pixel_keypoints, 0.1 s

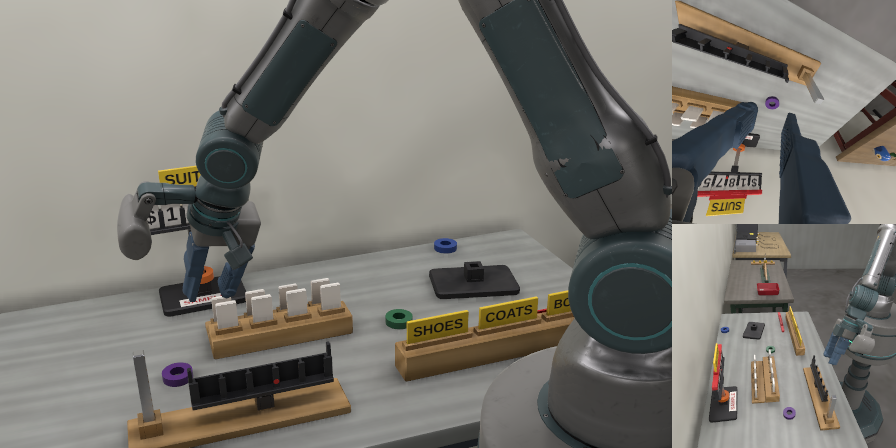R -198 90 1052, -29 73 62, -91 -1 -41, 34. Base. Camera 747, -4 -91 -40

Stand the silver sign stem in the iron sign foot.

R327531491344615497305620501 B500500500
